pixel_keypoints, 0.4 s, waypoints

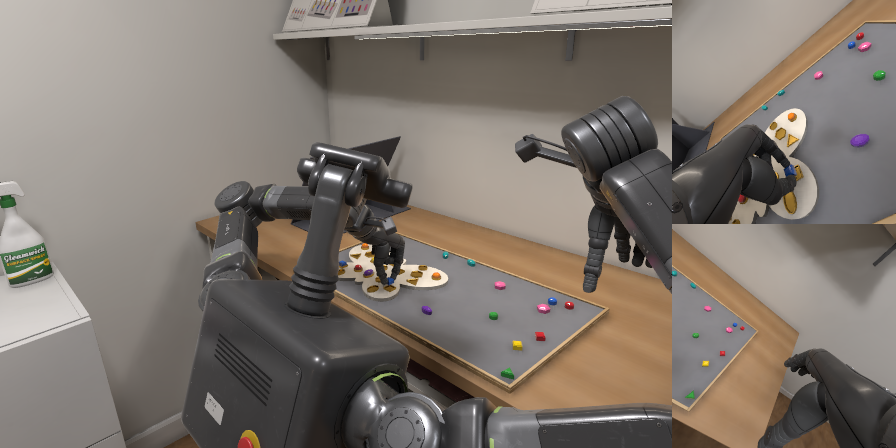R 370 60 664, 6 93 36, 77 -27 58, 96, tips 15 -12 123, 21 106 124, 4 106 125, -13 107 122, -28 104 102. L 119 117 1101, 6 93 36, -76 27 -59, 4, tips 15 -32 124, 16 -59 126, 6 -45 65, -10 -42 57, -22 -41 52. Base. Camera 561, -6 -93 -36

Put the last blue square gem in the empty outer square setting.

R785438500 L551503500549580502555576499t500492498i501507498m500500500r500501501l500500500 B500500500
